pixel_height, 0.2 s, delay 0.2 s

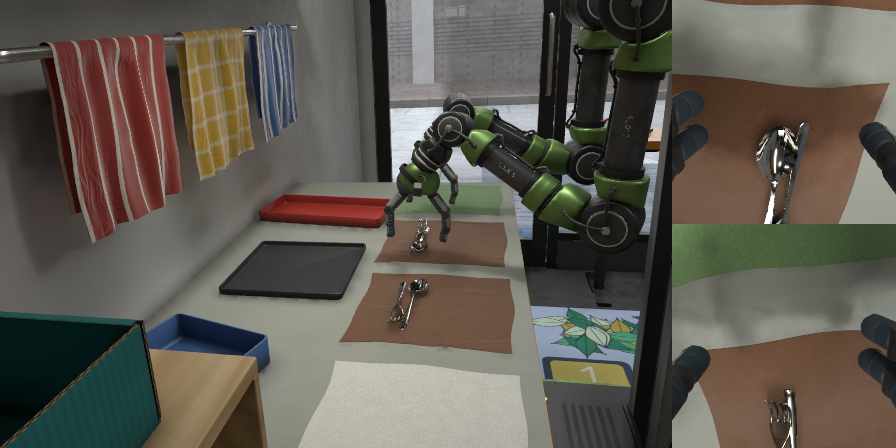R 220 454 1470, 1 100 0, 97 -1 -25, 94, tips 0 -56 146, 12 55 147, -12 55 147. L 148 447 1195, -5 100 -3, -97 -4 24, 96, tips 0 57 145, 12 -57 147, -12 -56 147. Base. Camera 515, -2 33 94, 100 6 0

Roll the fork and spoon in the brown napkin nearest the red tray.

R423199063500499501469t500517500i500483500m500483500 L410229068502500497466t500481500i500517500m500519500 B500500500
